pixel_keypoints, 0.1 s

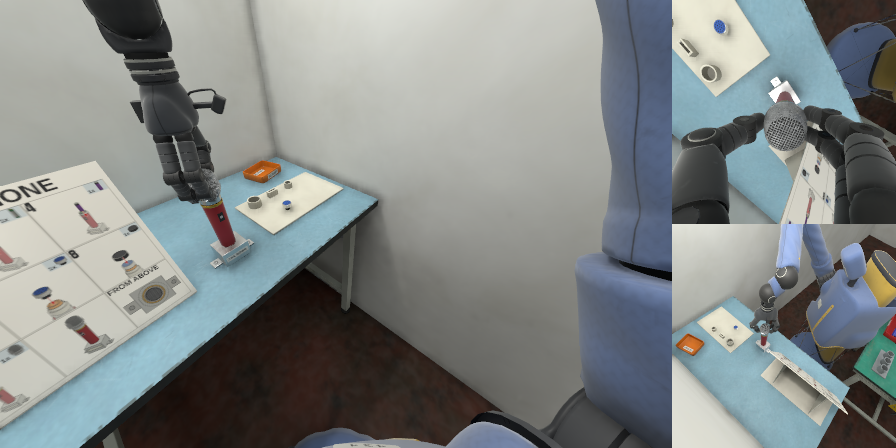R -266 -80 452, 1 76 65, 22 63 -74, 46, tips 0 -34 176, 15 34 178, -15 34 178. Base. Camera 1195, 0 -76 -65

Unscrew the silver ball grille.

R340344497364432478371446519t500519494i500484496m500486496 B500500500
